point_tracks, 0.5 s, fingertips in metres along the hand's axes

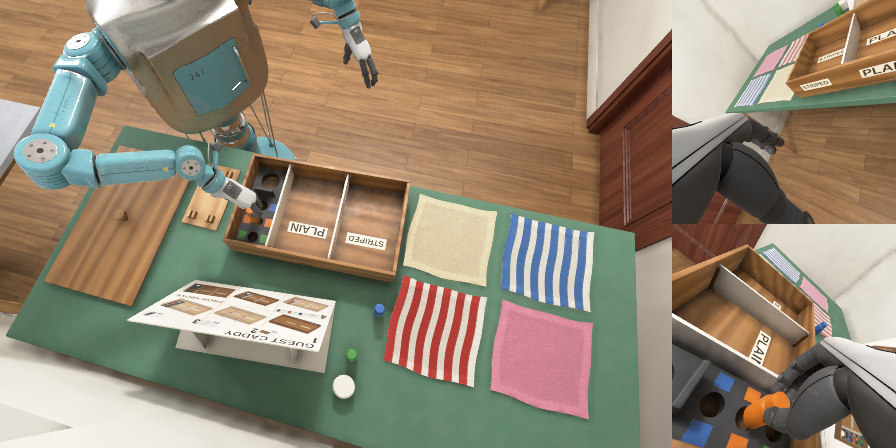R -241 -43 1046, 4 38 93, 89 41 -20, 15, tips 16 31 124, 22 61 125, 4 62 125. L 67 -466 1137, 4 37 93, -61 -72 32, 96, tips 15 12 123, 21 -106 124, 4 -106 125. Base. Camera 1063, -4 -37 -93
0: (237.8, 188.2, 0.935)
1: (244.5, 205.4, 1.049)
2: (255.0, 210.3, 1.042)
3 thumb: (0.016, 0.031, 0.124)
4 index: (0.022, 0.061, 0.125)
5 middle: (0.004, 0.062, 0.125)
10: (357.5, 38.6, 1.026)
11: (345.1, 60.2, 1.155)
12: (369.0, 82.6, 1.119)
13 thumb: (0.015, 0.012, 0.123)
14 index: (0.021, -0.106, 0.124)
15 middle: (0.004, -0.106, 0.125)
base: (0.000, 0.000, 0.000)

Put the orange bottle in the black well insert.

0: (239.2, 190.5, 0.947)
1: (247.9, 208.3, 1.060)
2: (253.9, 211.2, 1.056)
3 thumb: (0.017, 0.051, 0.117)
4 index: (0.021, 0.047, 0.120)
5 middle: (0.004, 0.054, 0.122)
10: (357.5, 38.6, 1.026)
11: (345.1, 60.1, 1.155)
12: (369.0, 82.6, 1.118)
